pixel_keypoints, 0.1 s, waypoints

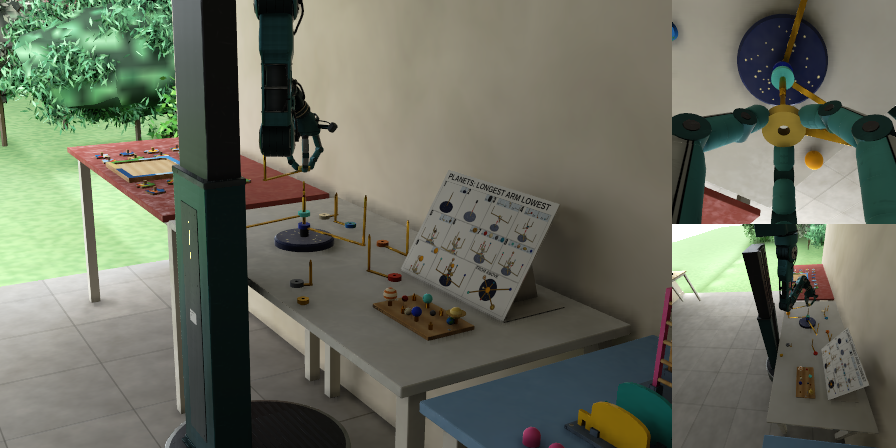R -93 -169 2495, 0 96 27, -80 16 -58, 28, tips 0 -22 151, 19 11 151, -19 11 151. Base. Camera 769, 0 -96 -28

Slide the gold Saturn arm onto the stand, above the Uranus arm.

R467369504472428503463430506t500524487i467482476m533481476 B501500500
